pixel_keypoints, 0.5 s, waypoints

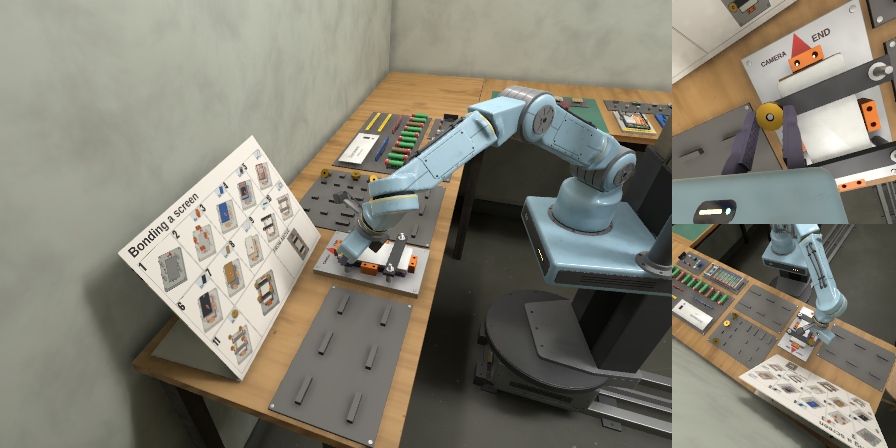R 36 59 851, -36 57 74, 54 -51 66, 27. Base. Camera 619, -3 -80 -60

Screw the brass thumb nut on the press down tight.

R538493497511546505521532496 B500500500
